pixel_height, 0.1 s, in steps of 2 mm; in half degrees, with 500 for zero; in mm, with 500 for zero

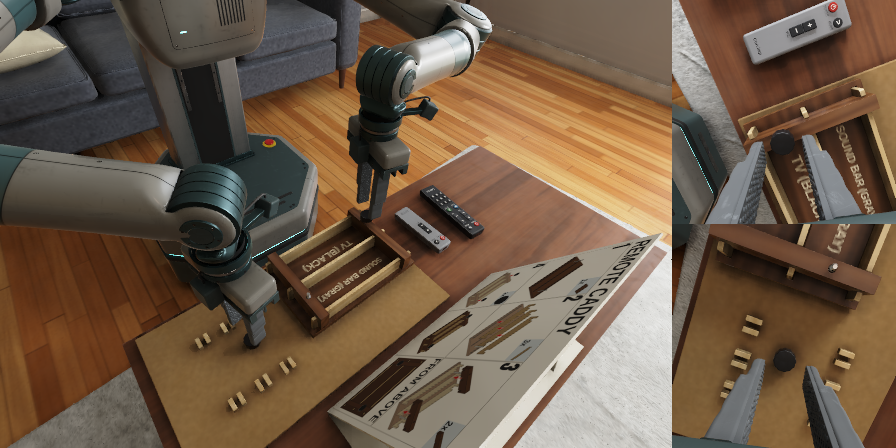R -122 518 265, 0 100 1, 77 1 -64, 40. L 82 486 512, 1 100 0, 43 0 -90, 38. Camera 1014, 3 73 68, 100 -3 0

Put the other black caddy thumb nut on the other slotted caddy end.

R246327242500474500500 L368203264500500500500
